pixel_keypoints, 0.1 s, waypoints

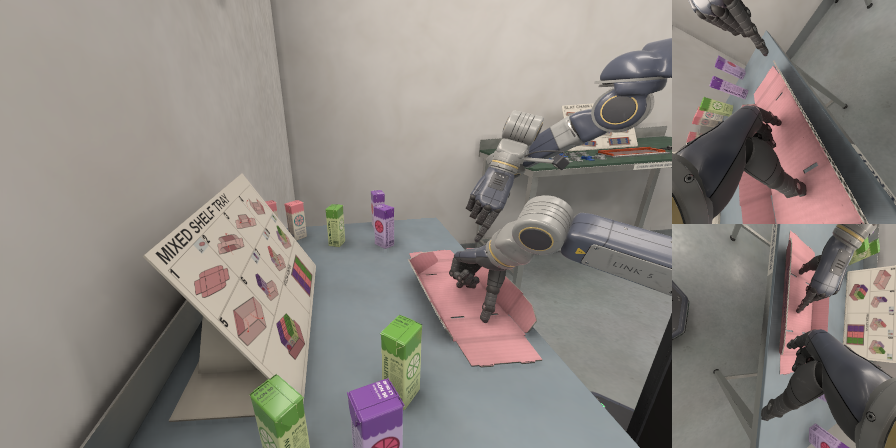R 377 -3 806, -1 68 73, -53 62 -58, 72, tips 15 -12 123, 15 106 124, 6 44 75, -10 40 67, -21 39 59. L 278 152 650, -18 92 35, 4 37 -93, 70, tips 15 11 122, 15 -104 124, 6 -43 74, -10 -40 67, -21 -39 60. Base. Camera 1293, -7 -93 -37

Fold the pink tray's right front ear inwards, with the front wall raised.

R662472524649504523639540519t500500500i500500500m500500500r500500500l501500499 L653539507642634515626603492t503497501i502512503m500500500r500500500l500500500 B500499500
